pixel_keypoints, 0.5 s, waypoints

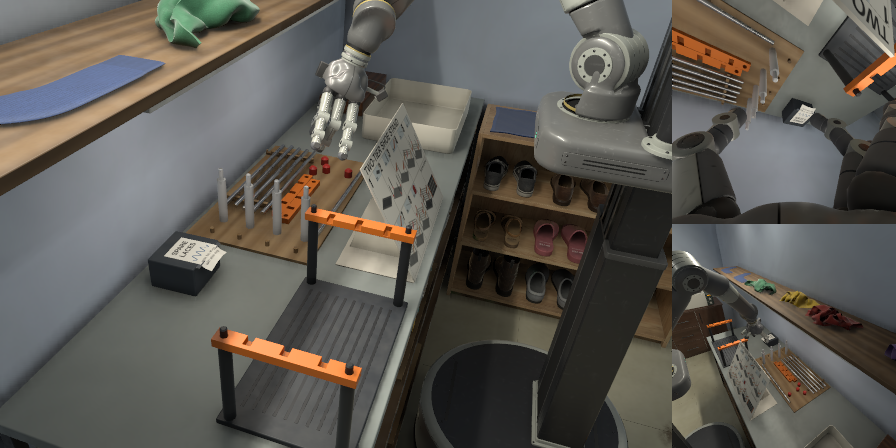R -37 -196 1276, -42 84 34, 15 43 -89, 87, tips 0 -64 176, 30 125 157, 0 47 176, -30 123 158. Base. Camera 820, 5 -84 -54

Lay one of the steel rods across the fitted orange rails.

R495301545472364531481381566t500519495i500500500m500477484r500501499 B500500500
